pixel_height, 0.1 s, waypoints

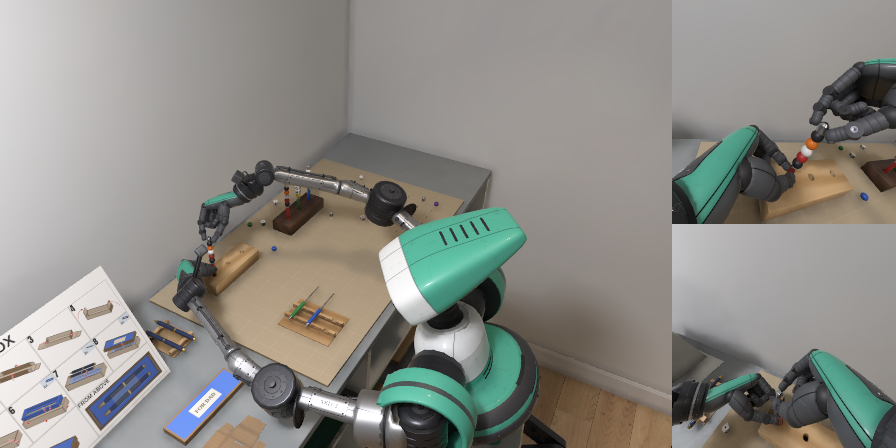R -324 922 1217, -23 81 -54, -93 -1 38, 4, tips 15 34 124, 15 61 125, 6 43 74, -10 40 66, -21 39 60. L -332 1016 1204, 44 52 73, 86 0 -52, 0, tips 16 -37 124, 16 -54 126, 7 -45 62, -10 -43 56, -22 -41 51. Base. Camera 1092, 0 58 81, 100 -1 0

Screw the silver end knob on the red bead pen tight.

R209236172499520500497t500504500i501495500m500500500r500500500l501500500 L209267076500500500500t501488496i502512495m500500501r500501500l501501501 B500500500
